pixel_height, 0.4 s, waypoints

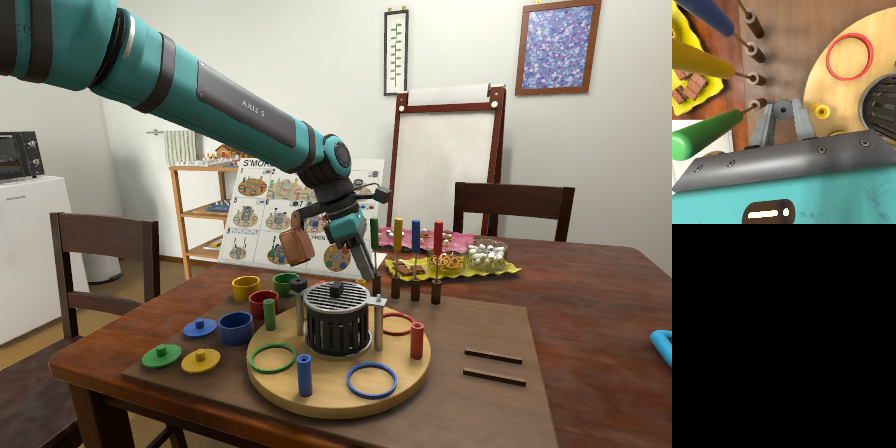R 54 279 667, 36 93 -6, -16 0 -99, 25. Camera 359, -1 27 96, 100 3 0

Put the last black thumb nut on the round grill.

R367248148500508500492
